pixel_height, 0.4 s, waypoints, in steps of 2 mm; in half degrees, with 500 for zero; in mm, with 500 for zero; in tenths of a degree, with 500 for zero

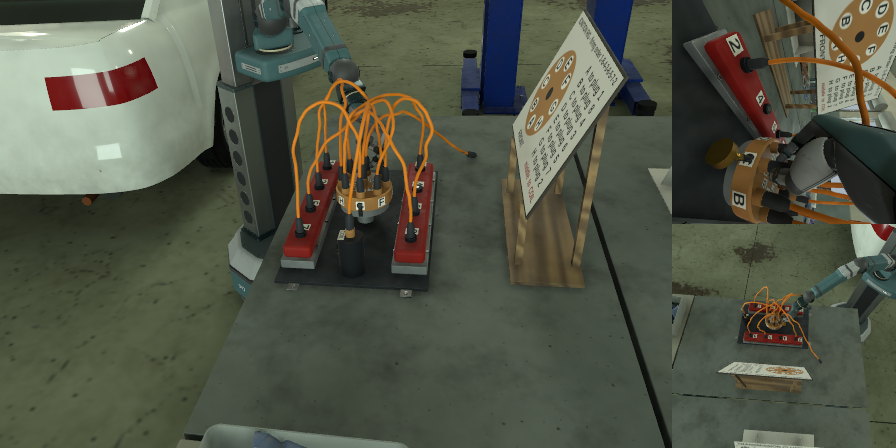R 26 675 1299, -30 76 -58, 88 -2 -48, 2, tips 15 35 124, 16 59 125, 7 45 63. Base. Camera 1660, -4 55 84, 100 7 0

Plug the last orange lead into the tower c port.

R366160494502500501498t505525490i505473487m500500500 B500500500
